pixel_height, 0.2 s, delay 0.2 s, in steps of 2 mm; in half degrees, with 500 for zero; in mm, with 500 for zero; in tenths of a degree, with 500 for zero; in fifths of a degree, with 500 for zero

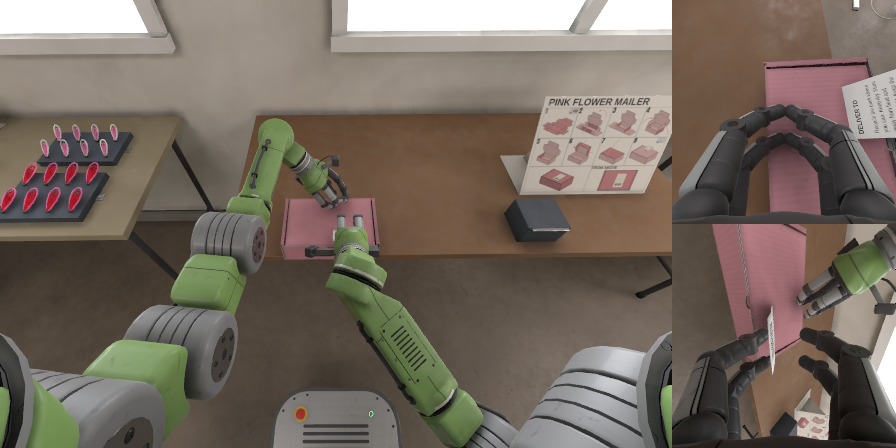R 30 578 374, 0 65 76, 0 -76 65, 34, tips 19 -24 146, 18 26 147, -18 25 147, -18 -25 146. L 10 646 540, 60 80 -5, -8 0 -100, 0, tips 18 7 146, 18 -5 146, -18 -5 144, -18 8 145. Base. Head 0 55. Camera 1507, 0 82 57, 100 0 0

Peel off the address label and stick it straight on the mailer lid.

R348234464500500500501t500500500i500500500m500500500r500500500 L339200427500500500500t500498499i500503498m500502500r500498500 B500500500
